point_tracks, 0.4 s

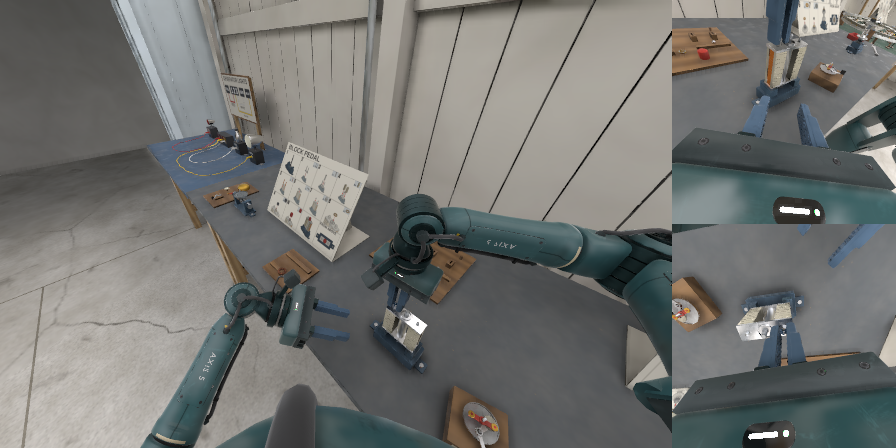R 124 160 458, 0 80 60, -75 -40 53, 9. L 15 211 472, 94 29 17, -5 62 -78, 40. Base. Camera 546, 0 -80 -60
0: (406.6, 260.3, 0.385)
1: (401.9, 305.5, 0.450)
2: (389.2, 297.1, 0.465)
10: (286.2, 310.2, 0.451)
11: (341.5, 337.7, 0.448)
12: (342.3, 309.9, 0.495)
base: (0.000, 0.000, 0.000)

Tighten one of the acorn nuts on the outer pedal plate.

0: (405.8, 260.1, 0.386)
1: (395.8, 305.6, 0.450)
2: (394.2, 296.9, 0.466)
10: (285.9, 310.3, 0.451)
11: (341.3, 337.8, 0.448)
12: (342.1, 310.0, 0.495)
